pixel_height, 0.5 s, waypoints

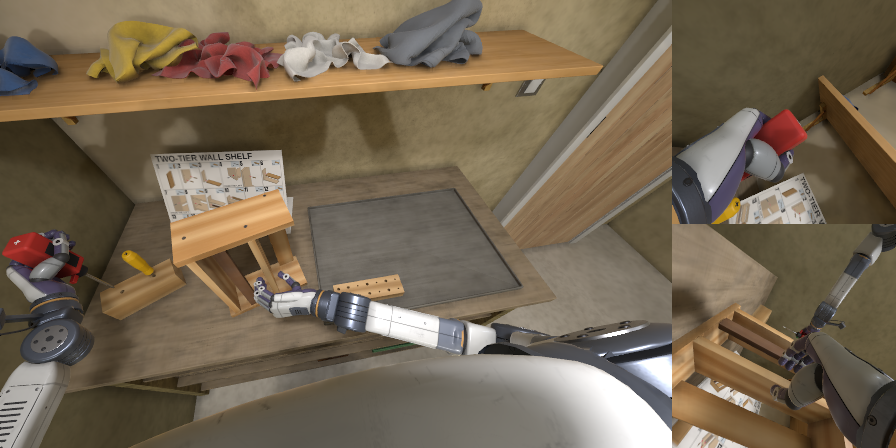R -159 569 259, -58 18 80, -81 0 -59, 33, tips 15 23 124, 21 71 125, 4 70 126, -12 71 122, -28 73 109. L -573 407 287, 5 -17 98, 100 4 -5, 0, tips 19 -41 118, 21 -54 120, 6 -43 118, -11 -42 111, -28 -60 110. Base. Head -14 52. Camera 737, 0 79 61, 100 0 0

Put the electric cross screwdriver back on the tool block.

R272280168500500500499t500500501i500500500m500500500l500501500 L061238282495466507500t501462475i499520492m500502499r500501499l505504499 B500500500 E500500
